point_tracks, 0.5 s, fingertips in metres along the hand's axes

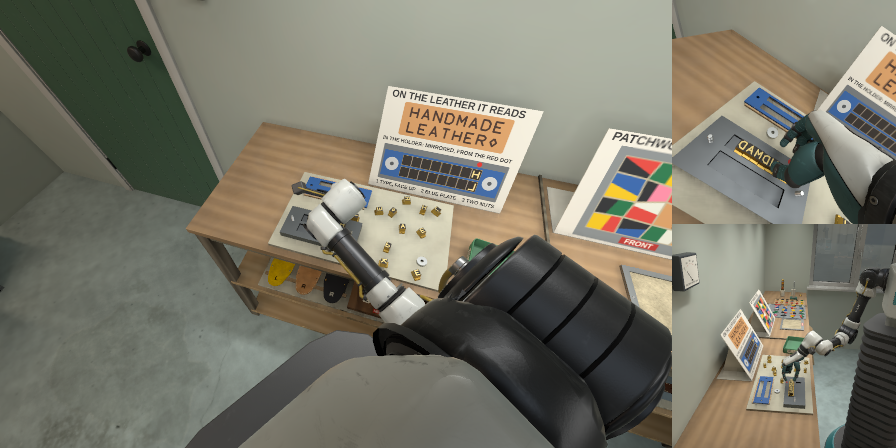R -11 -33 829, -19 53 83, 21 -80 56, 15, tips 16 26 124, 16 68 126, 7 44 71, -10 41 62, -22 39 57. Base. Head -38 55. Camera 739, 0 -57 -82
0: (339.6, 183.9, 0.730)
1: (329.6, 216.2, 0.819)
2: (332.3, 206.4, 0.839)
3 thumb: (0.016, 0.026, 0.124)
4 index: (0.016, 0.068, 0.126)
5 middle: (0.007, 0.044, 0.071)
6 ring: (-0.010, 0.041, 0.062)
7 little: (-0.022, 0.039, 0.057)
base: (0.000, 0.000, 0.000)
head: (-0.671, 0.956)

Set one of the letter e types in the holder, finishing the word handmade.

0: (365.2, 185.5, 0.720)
1: (366.2, 220.0, 0.808)
2: (365.0, 209.8, 0.828)
3 thumb: (0.015, 0.026, 0.125)
4 index: (0.016, 0.067, 0.126)
5 middle: (0.006, 0.044, 0.073)
6 ring: (-0.010, 0.040, 0.065)
7 little: (-0.021, 0.039, 0.059)
